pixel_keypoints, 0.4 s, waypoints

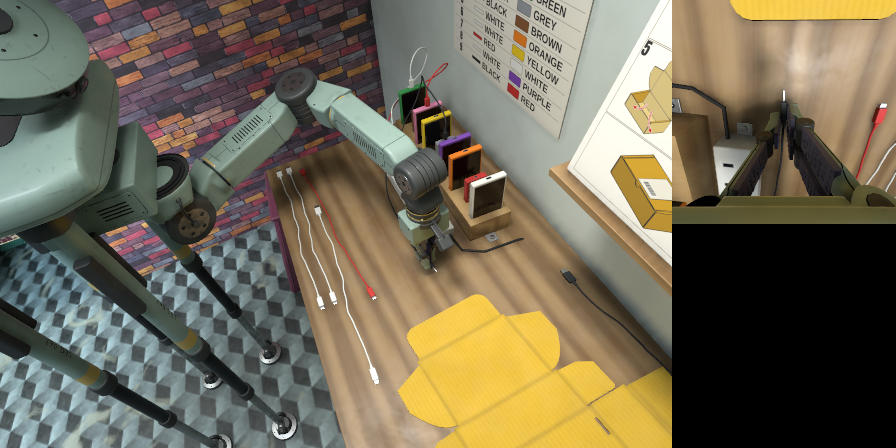R 195 68 899, 21 63 75, -89 43 -12, 7. Base. Camera 798, -20 -63 -75

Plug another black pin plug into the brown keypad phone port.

R575428434582487443574495440 B500500500
